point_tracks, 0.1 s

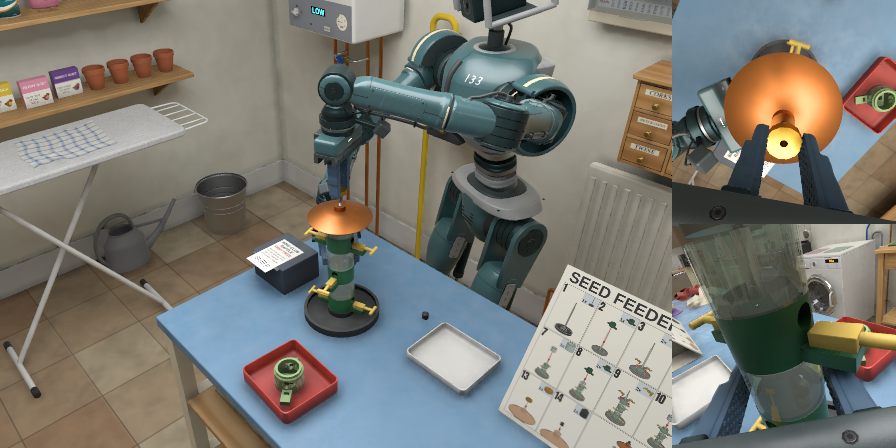R 10 70 1255, 11 67 -73, -99 8 -8, 57. L 7 -73 1164, 2 84 54, -46 49 -74, 27. Base. Camera 1788, -2 -84 -54
0: (333.3, 218.0, 1.343)
1: (357.4, 254.2, 1.258)
2: (321.6, 257.3, 1.252)
10: (337.2, 129.6, 1.099)
11: (332.9, 191.3, 1.147)
12: (343.7, 180.7, 1.181)
base: (0.000, 0.000, 0.000)

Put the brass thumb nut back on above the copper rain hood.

0: (333.3, 218.1, 1.343)
1: (355.6, 254.4, 1.258)
2: (323.5, 257.1, 1.252)
10: (337.2, 132.1, 1.101)
11: (334.0, 192.5, 1.153)
12: (342.8, 183.9, 1.181)
